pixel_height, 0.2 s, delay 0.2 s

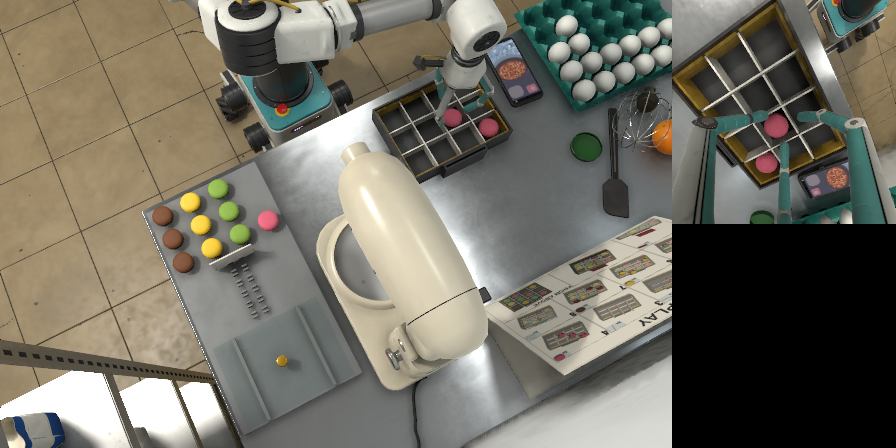R 204 1137 588, 0 100 0, 54 0 84, 53, tips 0 -34 199, 26 15 198, -30 18 199. Base. Camera 1189, -3 96 28, 100 3 0

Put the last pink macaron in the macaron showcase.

R448102082500500500502t500500500i503502501m500500500 B500500500
